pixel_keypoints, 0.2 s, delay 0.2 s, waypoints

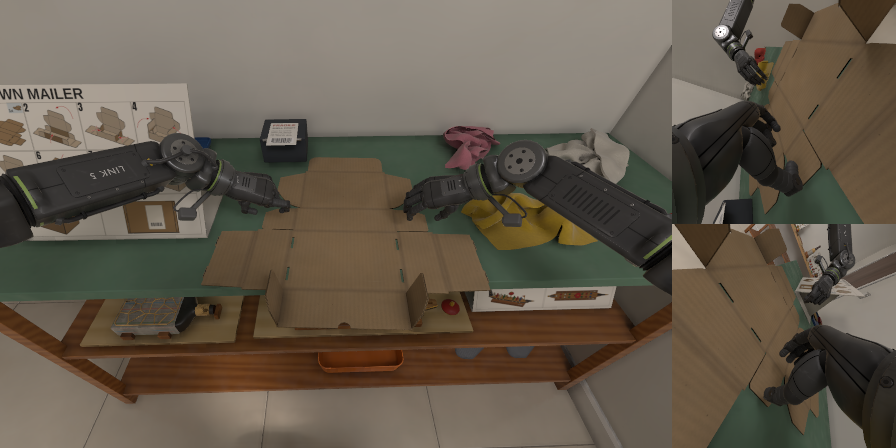R 183 -17 628, -13 41 90, -99 -7 -11, 47, tips 13 10 105, 18 69 105, 3 69 106, -10 69 102, -23 71 92. L -138 -23 635, 14 42 90, -99 3 14, 30, tips 12 -10 91, 13 -69 91, 5 -36 62, -9 -33 56, -18 -33 50. Base. Head -2 45. Camera 486, 0 -70 -71

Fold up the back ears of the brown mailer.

R612444537600488531573486533t500500500i500500500m500500500r500499500l500501500 L410439535421483530446481529t499501500i500500500m500499499r500500500l500500499 B500500500 E500500
